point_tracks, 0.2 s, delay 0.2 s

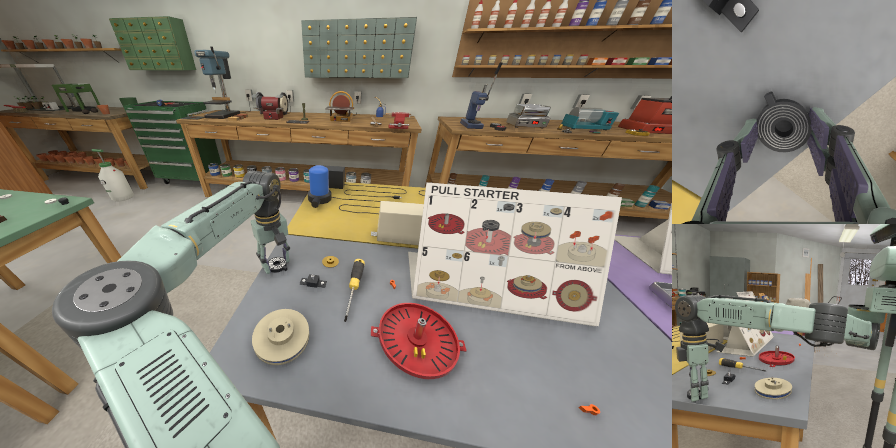R -182 111 720, 0 84 55, -82 31 -48, 53. Base. Camera 510, 0 -83 -55
0: (268.9, 227.0, 0.654)
1: (286.1, 255.2, 0.737)
2: (263.3, 264.6, 0.702)
base: (0.000, 0.000, 0.000)

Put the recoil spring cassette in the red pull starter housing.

0: (269.1, 217.7, 0.631)
1: (286.3, 248.1, 0.713)
2: (264.1, 256.5, 0.682)
